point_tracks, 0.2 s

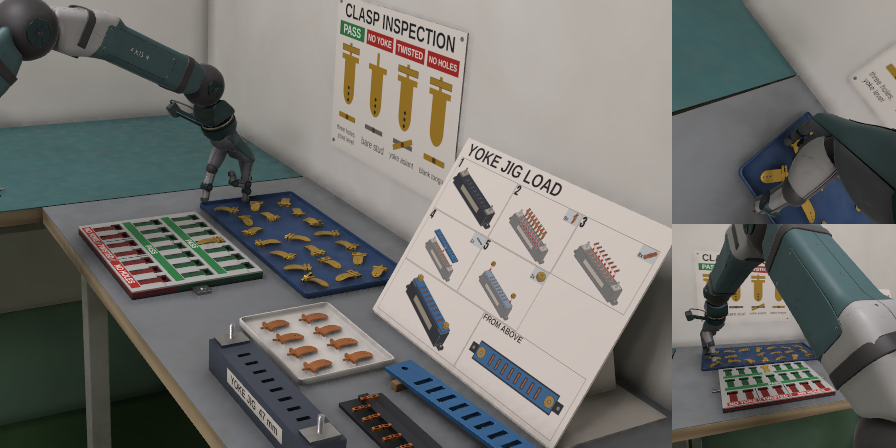R -209 -54 1928, -21 96 21, 70 0 71, 57, tips 15 -3 124, 15 96 125, 6 43 74. Base. Camera 672, 6 -93 -35
0: (237.2, 133.5, 1.903)
1: (209.4, 194.3, 1.900)
2: (241.0, 195.0, 1.955)
3: (0.015, -0.003, 0.124)
4: (0.015, 0.096, 0.125)
5: (0.006, 0.043, 0.074)
base: (0.000, 0.000, 0.000)

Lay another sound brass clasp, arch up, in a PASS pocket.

0: (246.9, 133.5, 1.908)
1: (219.0, 194.1, 1.906)
2: (250.4, 194.9, 1.961)
3: (0.016, -0.003, 0.124)
4: (0.015, 0.096, 0.126)
